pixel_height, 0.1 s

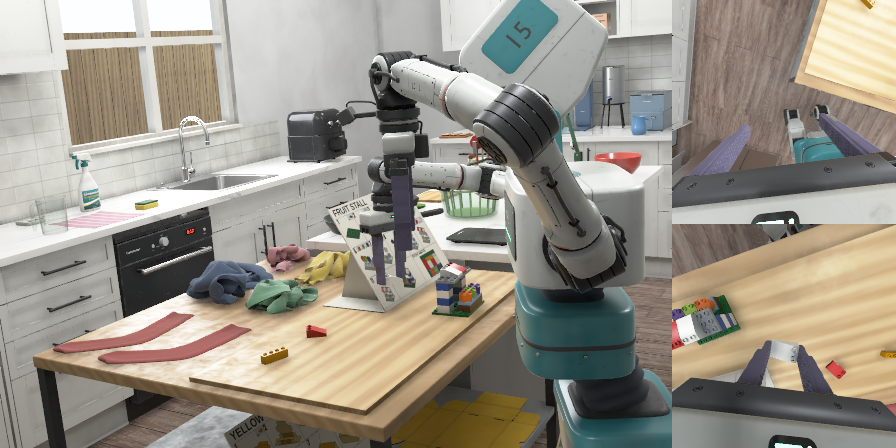R 90 522 1844, 0 100 0, -84 0 -54, 47. L 91 286 1268, 0 100 0, 12 0 99, 128. Base. Camera 657, -2 20 98, 100 8 0

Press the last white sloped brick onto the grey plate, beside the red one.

R401268147500519500489 L405232371500500500500 B500500500
